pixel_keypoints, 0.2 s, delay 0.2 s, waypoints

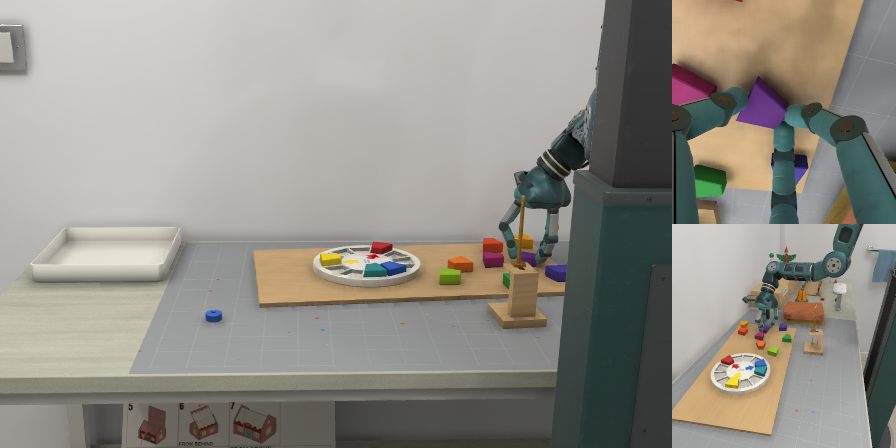R 371 54 1508, -1 96 27, 96 8 -25, 24, tips 0 -42 153, 9 5 153, -9 5 153. Base. Camera 497, 1 -96 -28

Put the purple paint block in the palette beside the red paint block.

R705440498691533497708536499t500513497i493496496m507496496 B500500500
